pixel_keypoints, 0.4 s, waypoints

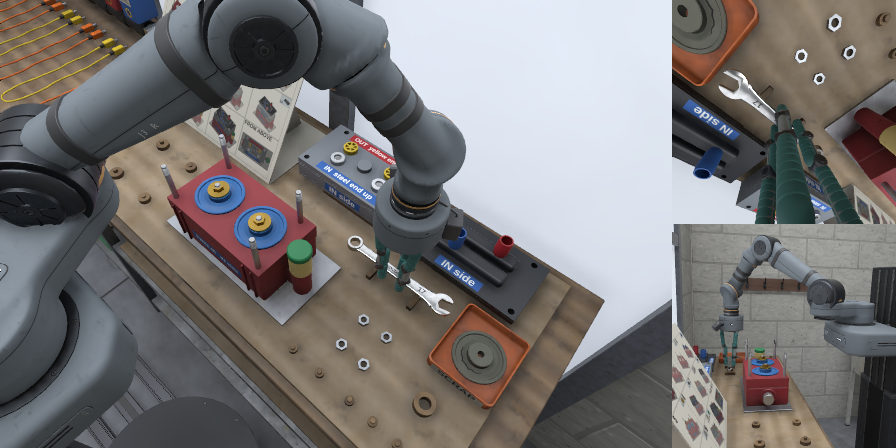R 100 85 747, -2 59 81, -66 60 -45, 27. Base. Camera 1560, 2 -59 -81

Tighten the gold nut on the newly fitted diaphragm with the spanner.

R561400330552479348548494359 B500500500
